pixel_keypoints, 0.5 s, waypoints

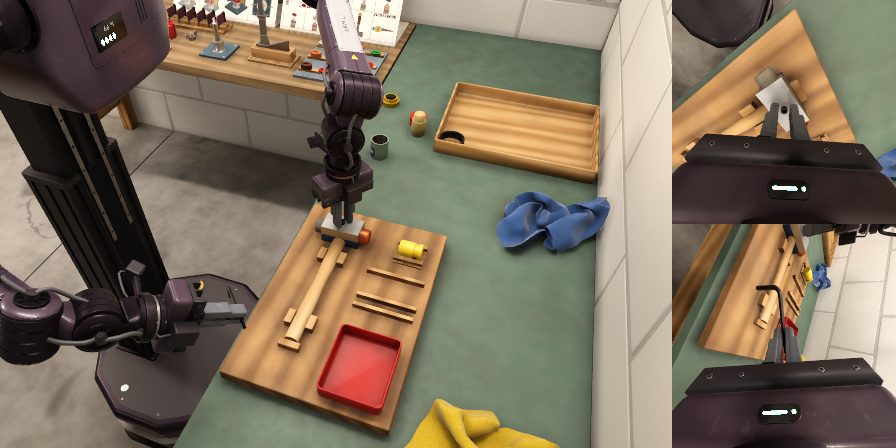R -158 142 819, 79 7 61, 44 -76 -48, 4. L 14 -11 1047, 1 70 71, 85 -38 36, 15. Base. Camera 825, -1 -70 -71

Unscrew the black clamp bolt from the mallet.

R325637500398639498402627501 L506423499513496486499485513 B500500500
